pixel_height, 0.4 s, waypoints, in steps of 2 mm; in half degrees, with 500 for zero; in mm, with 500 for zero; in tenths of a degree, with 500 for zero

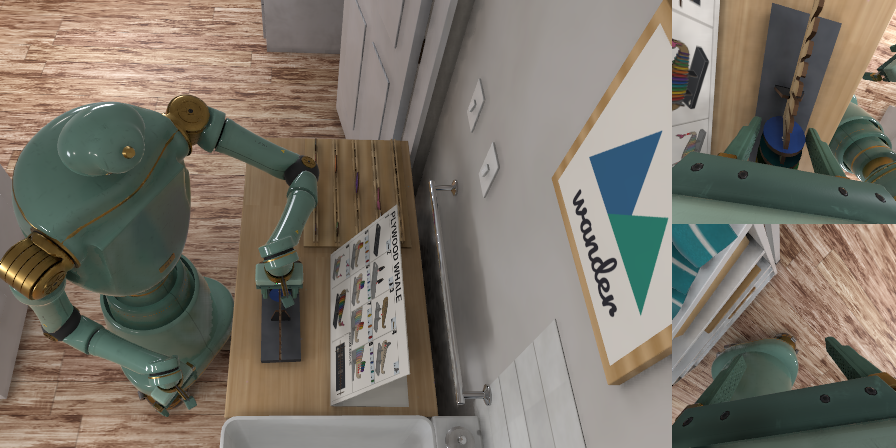R -349 1591 431, 0 100 0, -52 0 -86, 110. L -72 1309 612, -2 100 0, -100 -2 -5, 62. Base. Camera 2200, 4 85 53, 100 -5 0

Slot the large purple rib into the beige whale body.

R178393305500500500500 L281279476500500500503 B500500499
